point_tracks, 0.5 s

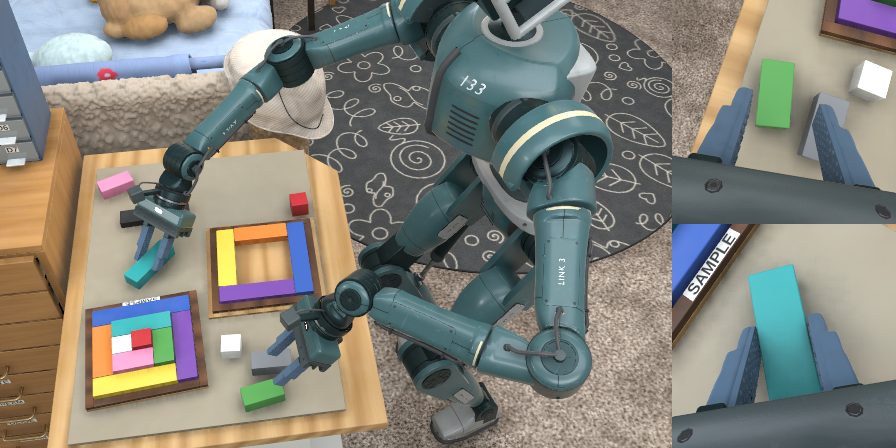R -369 70 1435, -37 91 20, -83 -42 36, 36. L -95 232 1204, -63 61 48, -23 -73 64, 47. Base. Camera 1163, 0 -66 -75
0: (167.8, 203.0, 1.411)
1: (158.8, 264.8, 1.425)
2: (137.8, 252.4, 1.445)
10: (322.5, 323.5, 1.146)
11: (274.3, 346.2, 1.225)
12: (281.5, 380.9, 1.182)
base: (0.000, 0.000, 0.000)

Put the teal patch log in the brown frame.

0: (167.5, 200.5, 1.406)
1: (159.5, 263.2, 1.418)
2: (136.1, 249.3, 1.441)
10: (322.5, 323.6, 1.146)
11: (274.3, 346.3, 1.225)
12: (281.5, 381.0, 1.182)
